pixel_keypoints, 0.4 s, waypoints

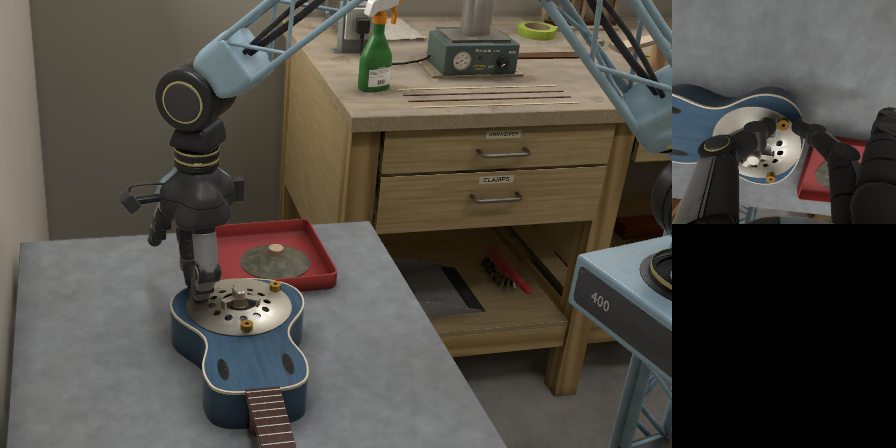R -196 79 1324, -7 89 46, -38 -45 81, 20, tips 0 -23 176, 30 121 161, 0 21 178, -30 122 159. Camera 780, 7 -88 -46

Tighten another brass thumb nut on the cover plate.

R361469500363591503357575497t500505499i500503497m500493499r500501499
